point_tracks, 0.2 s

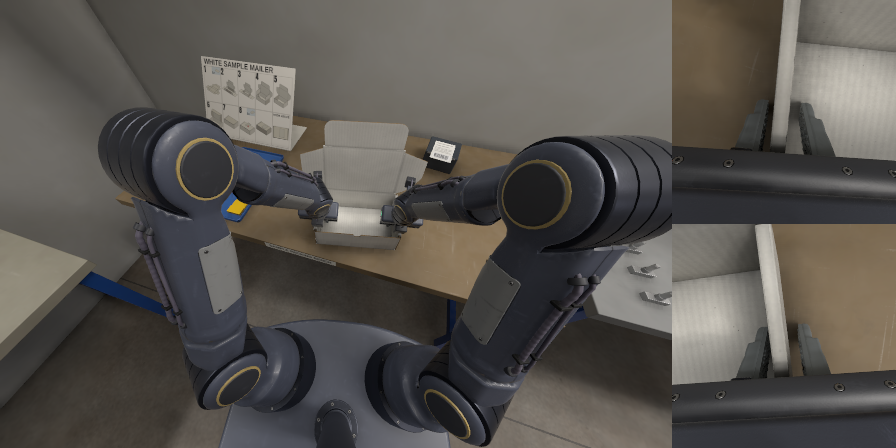R 189 -1 725, 6 20 98, 99 12 -8, 27. L -49 -18 739, 0 21 98, 100 8 -2, 30. Base. Head 6 54. Camera 613, 0 -58 -81
0: (402.1, 213.9, 0.608)
1: (386.0, 221.9, 0.727)
2: (400.6, 223.6, 0.723)
10: (317.2, 207.5, 0.622)
11: (327.6, 218.2, 0.739)
12: (312.5, 217.0, 0.740)
base: (0.000, 0.000, 0.000)
head: (0.100, 0.951)

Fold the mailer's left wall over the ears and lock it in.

0: (403.2, 212.7, 0.601)
1: (386.6, 220.4, 0.721)
2: (402.4, 222.2, 0.717)
10: (314.9, 206.1, 0.616)
11: (327.2, 216.2, 0.733)
12: (312.0, 215.1, 0.735)
